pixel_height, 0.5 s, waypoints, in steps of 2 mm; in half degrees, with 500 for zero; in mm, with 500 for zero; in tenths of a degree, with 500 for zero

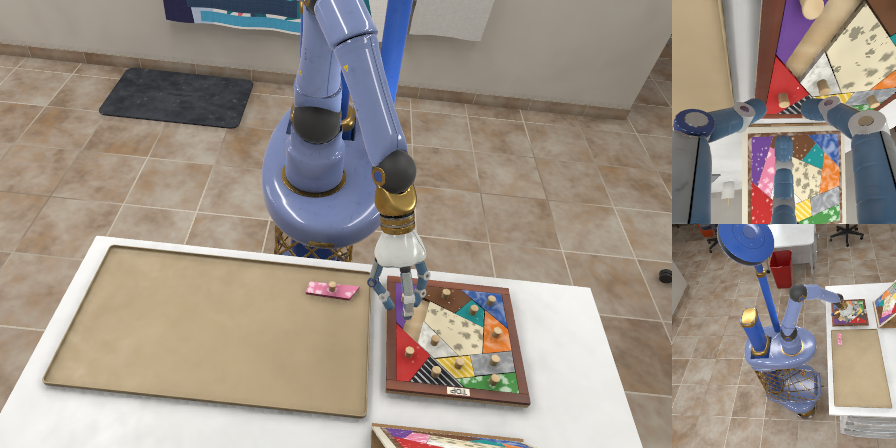R 181 780 563, 18 88 -43, 88 -34 -33, 36, tips 0 -26 146, 22 13 146, -22 13 147. Base. Camera 1788, 5 72 70, 100 -7 0

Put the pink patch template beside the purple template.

R340278488540523513501t500499500i500500500m500500500 B500500500
